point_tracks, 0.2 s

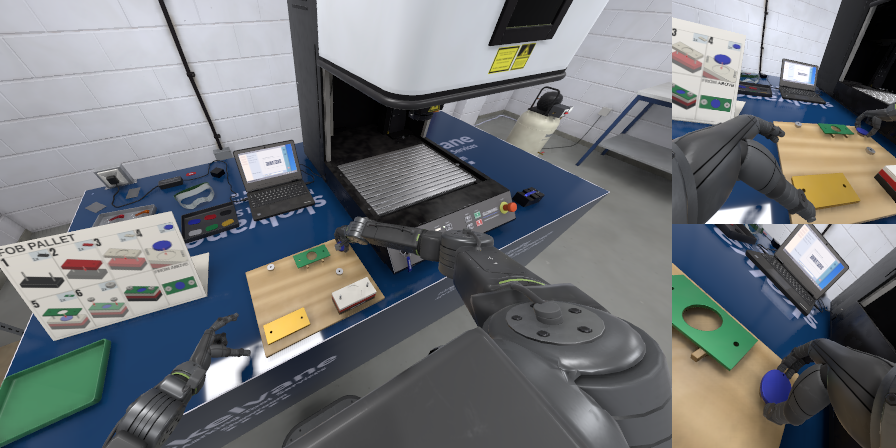R 24 81 869, 0 68 73, -44 -66 61, 40, tips 12 11 104, 20 64 105, 5 64 105, -8 34 51, -18 33 46. L -240 275 558, 65 9 75, 56 61 -56, 81, tips 13 11 103, 20 -89 104, 5 -89 105, -9 -34 56, -18 -32 50. Base. Head -26 47. Camera 723, 0 -68 -73
0: (341.9, 222.7, 0.781)
1: (344.7, 249.5, 0.850)
2: (337.7, 238.4, 0.887)
3: (0.012, 0.011, 0.104)
4: (0.020, 0.064, 0.105)
5: (0.005, 0.064, 0.105)
6: (-0.008, 0.034, 0.051)
7: (-0.018, 0.033, 0.046)
10: (182.7, 349.3, 0.468)
11: (245.5, 352.2, 0.530)
12: (232.6, 316.4, 0.587)
13: (0.013, 0.011, 0.103)
14: (0.020, -0.089, 0.104)
15: (0.005, -0.089, 0.105)
16: (-0.009, -0.034, 0.056)
17: (-0.018, -0.032, 0.050)
base: (0.000, 0.000, 0.000)
head: (-0.453, 0.821)

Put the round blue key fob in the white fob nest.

0: (341.8, 222.1, 0.779)
1: (343.8, 247.6, 0.853)
2: (338.5, 239.1, 0.880)
3: (0.013, 0.024, 0.103)
4: (0.019, 0.057, 0.104)
5: (0.005, 0.058, 0.103)
6: (-0.008, 0.034, 0.049)
7: (-0.017, 0.033, 0.045)
10: (182.7, 349.4, 0.468)
11: (245.6, 352.3, 0.530)
12: (232.6, 316.5, 0.586)
13: (0.013, 0.010, 0.103)
17: (-0.017, -0.032, 0.051)
